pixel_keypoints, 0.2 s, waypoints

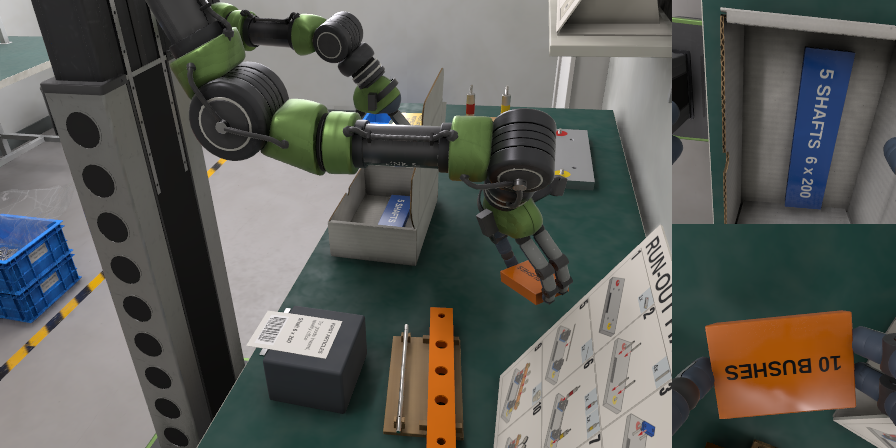R 278 73 837, 40 80 45, 35 32 -88, 75, tips 0 -47 145, 12 45 146, -12 45 147. L 84 -143 1177, 5 86 51, 95 11 -28, 120, tips 0 69 145, 12 -68 147, -12 -68 147. Base. Camera 1417, -7 -86 -51

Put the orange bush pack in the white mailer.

R651479497660573482707585503t500511499i500487499m500492500 L539305500575396500507388500t500500500i500500500m500500500 B500500500
